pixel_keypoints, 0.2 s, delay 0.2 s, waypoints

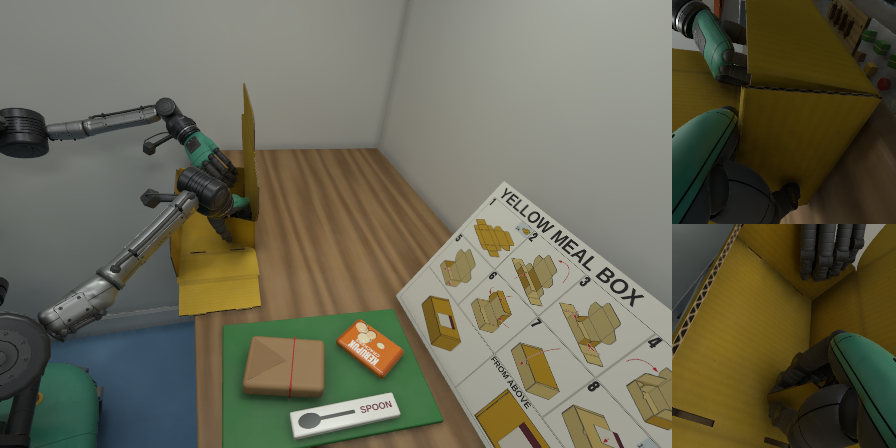R -234 29 826, 4 78 62, -6 -62 78, 0, tips 16 44 121, 21 58 125, 5 54 123, -12 54 122, -23 54 109. L -286 -105 972, 57 61 55, -32 -46 83, 13, tips 15 -40 121, 21 -69 125, 4 -69 126, -12 -69 121, -27 -68 109. Base. Camera 1350, 13 -81 -58

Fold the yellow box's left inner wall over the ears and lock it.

R383463518393536511394527512t502524487i499482493m500496498r500500500l496501501 L354394490390436497391442510t502474487i500513496m501512495r500504499l500502500 B500500500
